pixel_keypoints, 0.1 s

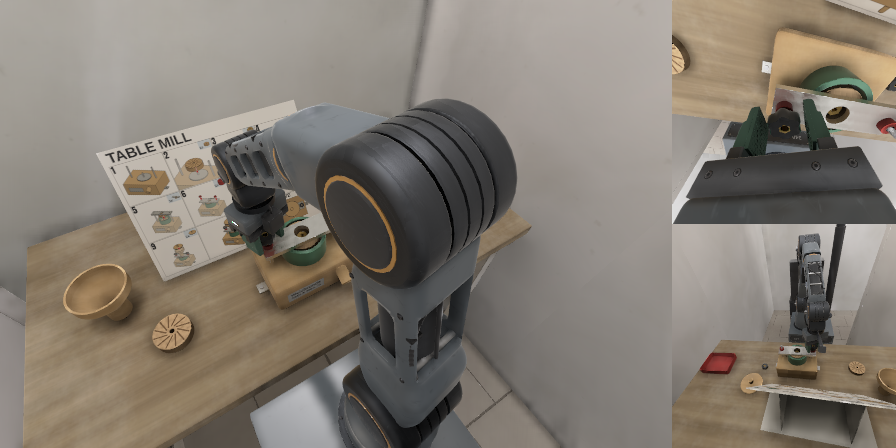R -137 25 631, 0 64 77, 61 -61 51, 45. Base. Camera 662, 0 -65 -76

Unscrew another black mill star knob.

R416452500412526513444510488 B500500500
